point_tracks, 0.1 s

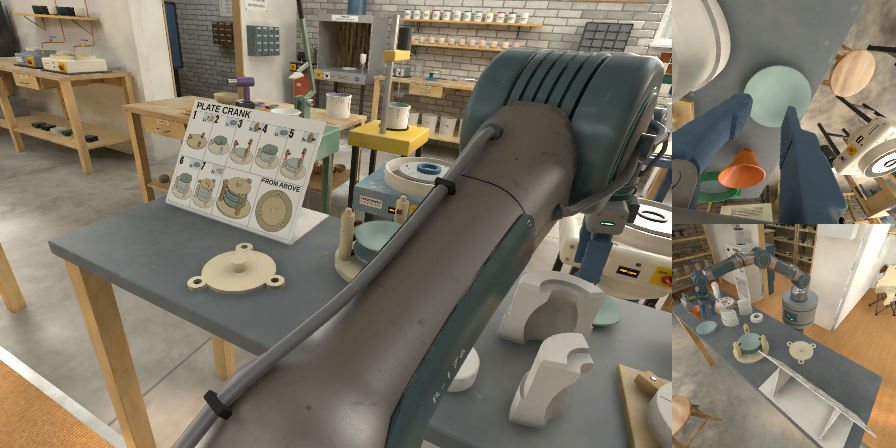R 460 65 683, 15 80 57, 41 -58 71, 40. Base. Camera 1316, 6 -89 -46
0: (601.9, 204.0, 0.614)
1: (585.7, 269.2, 0.662)
2: (583.6, 248.1, 0.705)
base: (0.000, 0.000, 0.000)

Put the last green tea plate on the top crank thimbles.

0: (598.5, 208.6, 0.621)
1: (580.5, 272.9, 0.669)
2: (584.7, 253.4, 0.707)
